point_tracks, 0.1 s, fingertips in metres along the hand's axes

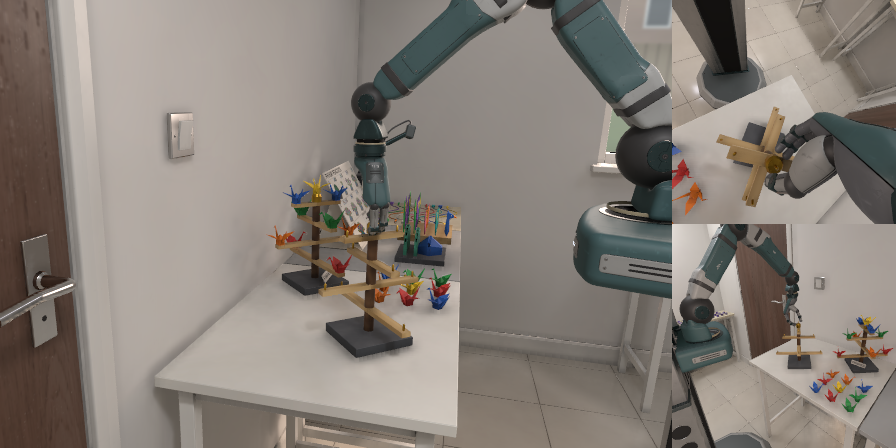R 79 -10 1060, -4 64 76, 5 76 -64, 32, tips 15 23 124, 23 70 126, 6 70 125. Base. Camera 506, 3 -97 -23
0: (379.4, 176.8, 0.969)
1: (372.0, 208.8, 1.077)
2: (374.5, 228.0, 1.044)
3 thumb: (0.015, 0.023, 0.124)
4 index: (0.023, 0.070, 0.126)
5 middle: (0.006, 0.070, 0.125)
base: (0.000, 0.000, 0.000)

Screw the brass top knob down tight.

0: (396.6, 174.5, 0.983)
1: (368.5, 209.4, 1.076)
2: (381.2, 227.2, 1.048)
4 index: (0.023, 0.070, 0.125)
5 middle: (0.006, 0.071, 0.125)
